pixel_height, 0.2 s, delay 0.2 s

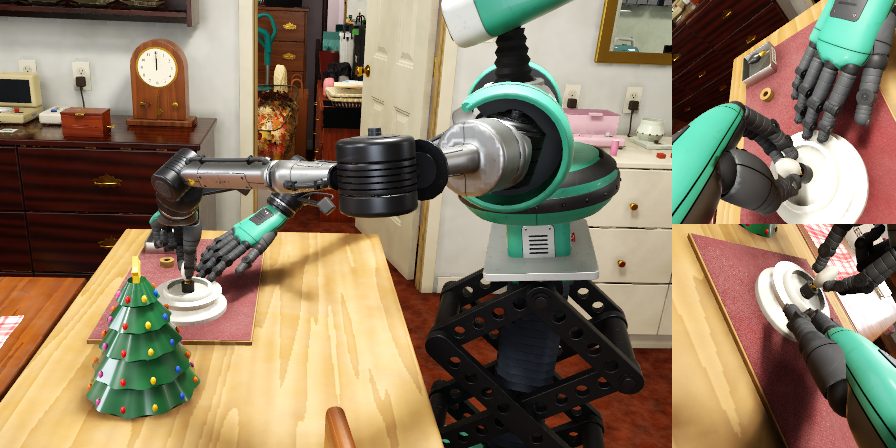R -137 524 1115, -10 99 3, -78 -6 -62, 29, tips 56 104 74, 26 144 96, 4 153 102, -18 145 97, -40 123 85. L -235 459 1007, 1 100 0, 31 -1 -95, 13, tips 15 -32 124, 24 -60 125, 6 -62 125, -10 -43 56, -22 -42 51. Base. Camera 545, 1 34 94, 100 -4 0

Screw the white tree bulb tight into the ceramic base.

R253281011504500494485t500500500i500501499m503484514r500500500l500501500 L186267085501601500487t503475490i498513495m499511495r499500500l501501501 B500500500
